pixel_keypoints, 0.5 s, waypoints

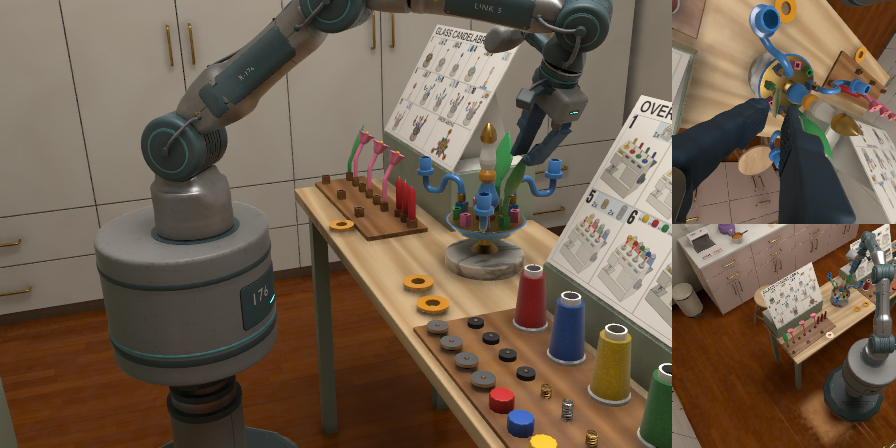R 318 -126 1182, -17 69 70, -41 -70 59, 18. Base. Camera 1330, -5 -93 -36

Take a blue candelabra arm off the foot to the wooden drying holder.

R705243541683340536668322533
